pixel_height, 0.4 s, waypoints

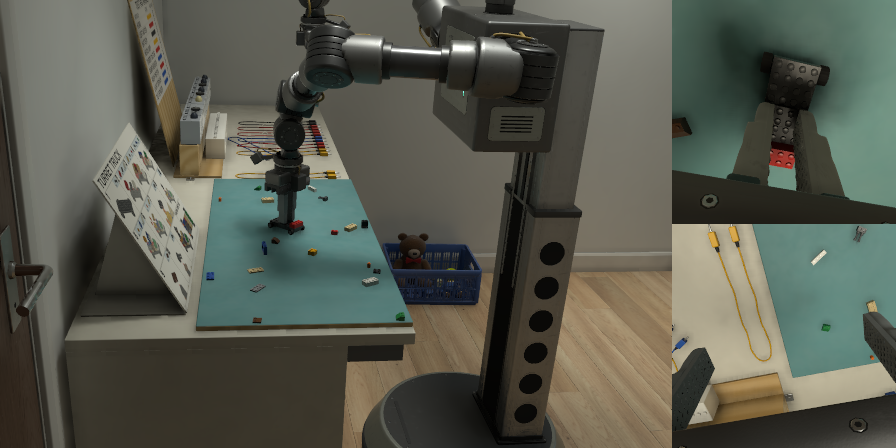R -51 344 1995, 0 100 0, 12 0 -99, 110. L -91 624 1633, -1 100 0, 61 0 79, 16. Base. Camera 668, 2 36 93, 100 -4 0

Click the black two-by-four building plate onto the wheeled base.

R310073324500500500500 L287211059500501499521 B500500500
